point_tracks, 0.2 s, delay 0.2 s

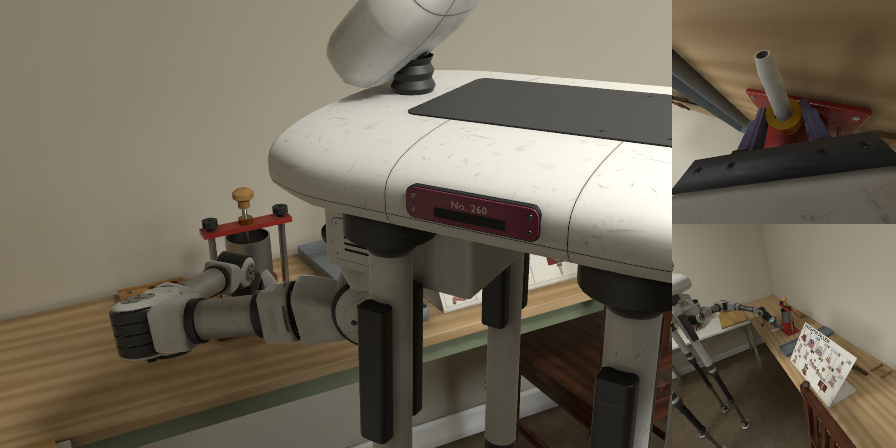R -149 198 1762, 21 49 84, -79 59 -15, 45. Base. Camera 894, -5 -92 -38
0: (249.4, 291.0, 1.661)
1: (278.2, 305.2, 1.766)
2: (254.2, 323.4, 1.757)
base: (0.000, 0.000, 0.000)

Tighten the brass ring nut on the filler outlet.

0: (288.6, 279.5, 1.691)
1: (277.4, 315.6, 1.775)
2: (255.3, 313.3, 1.750)
